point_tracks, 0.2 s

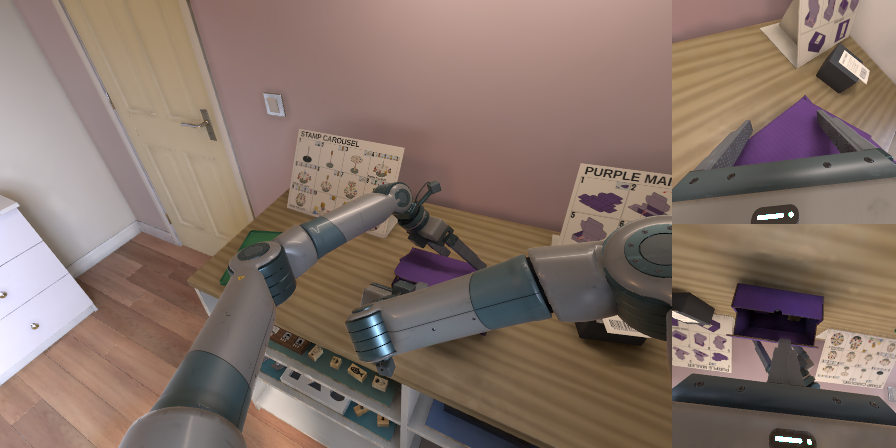R 178 137 753, 47 -8 88, -86 -24 44, 0. L 316 88 905, 74 56 38, 35 17 -92, 120. Base. Camera 755, -10 -78 -62
0: (402.3, 304.3, 0.647)
1: (424.8, 289.8, 0.748)
2: (415.6, 286.7, 0.757)
10: (430.2, 231.8, 0.859)
11: (480.6, 265.9, 0.840)
12: (443.1, 251.4, 0.970)
base: (0.000, 0.000, 0.000)

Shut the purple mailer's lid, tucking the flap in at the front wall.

0: (406.2, 302.7, 0.663)
1: (427.4, 288.7, 0.764)
2: (418.2, 285.7, 0.773)
10: (430.2, 231.8, 0.859)
11: (480.5, 265.9, 0.840)
12: (443.0, 251.4, 0.970)
